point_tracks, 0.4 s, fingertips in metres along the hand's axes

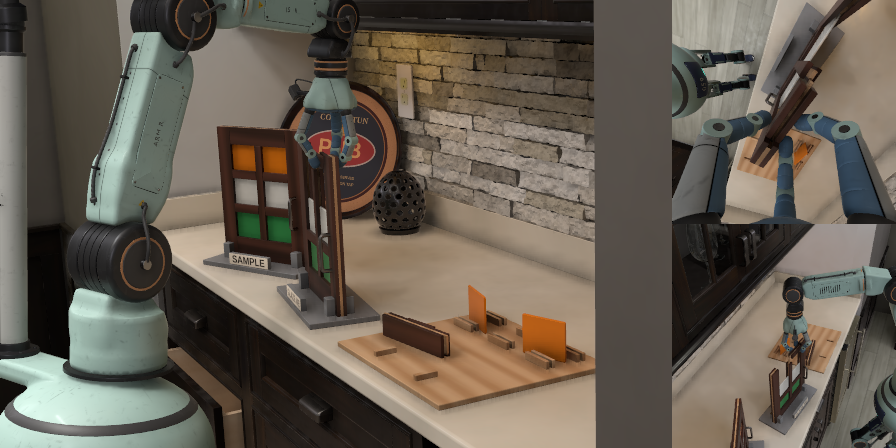R -12 -115 2011, -2 98 21, 96 -5 29, 28, tips 0 -25 147, 16 12 145, -16 12 145. Base. Camera 615, -5 -97 -22
0: (329.6, 92.1, 1.985)
1: (315.7, 159.4, 2.004)
2: (341.2, 158.7, 2.018)
3 thumb: (0.000, -0.025, 0.147)
4 index: (0.016, 0.012, 0.145)
5 middle: (-0.016, 0.012, 0.145)
base: (0.000, 0.000, 0.000)

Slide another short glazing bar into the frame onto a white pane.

0: (326.1, 90.6, 1.997)
1: (312.7, 158.1, 2.015)
2: (341.4, 156.4, 2.030)
4 index: (0.021, 0.013, 0.146)
5 middle: (-0.021, 0.013, 0.146)
